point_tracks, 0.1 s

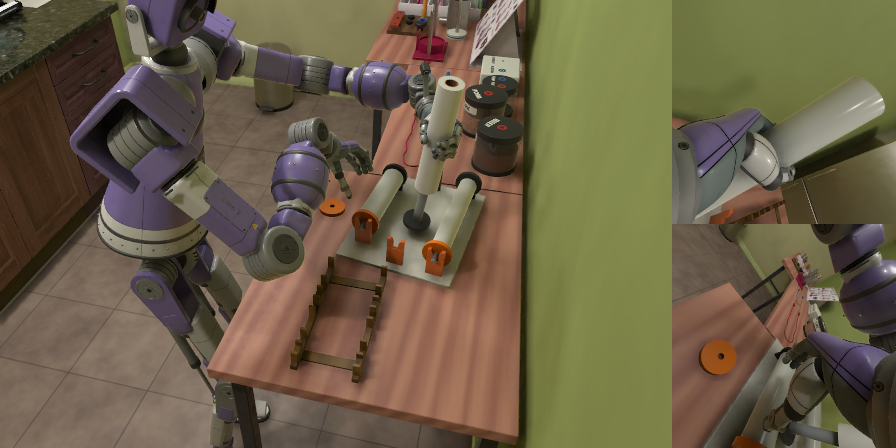R 45 -104 1433, 42 77 48, 33 -63 71, 83, tips 15 -2 124, 21 95 125, 4 96 125, -13 96 122. L 203 -171 1242, -50 58 -65, -86 -42 28, 15, tips 16 -32 122, 22 -64 124, 4 -58 124, -12 -63 119. Base. Camera 954, -1 -77 -64
0: (332.9, 139.4, 1.375)
1: (346.9, 192.8, 1.397)
2: (359.9, 168.7, 1.469)
3: (0.015, -0.002, 0.124)
4: (0.021, 0.095, 0.125)
5: (0.004, 0.096, 0.125)
6: (-0.013, 0.096, 0.122)
10: (451.8, 116.2, 1.319)
11: (423.5, 139.1, 1.247)
12: (438.4, 145.4, 1.237)
13: (0.016, -0.032, 0.122)
14: (0.022, -0.064, 0.124)
15: (0.004, -0.058, 0.124)
16: (-0.012, -0.063, 0.119)
base: (0.000, 0.000, 0.000)

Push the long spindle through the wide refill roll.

0: (331.9, 138.8, 1.387)
1: (338.3, 192.7, 1.417)
2: (351.3, 169.6, 1.490)
4: (0.021, 0.096, 0.125)
10: (446.1, 123.3, 1.343)
11: (421.8, 147.4, 1.267)
12: (430.4, 150.7, 1.261)
13: (0.018, -0.051, 0.116)
14: (0.020, -0.049, 0.119)
15: (0.004, -0.057, 0.124)
16: (-0.012, -0.061, 0.118)
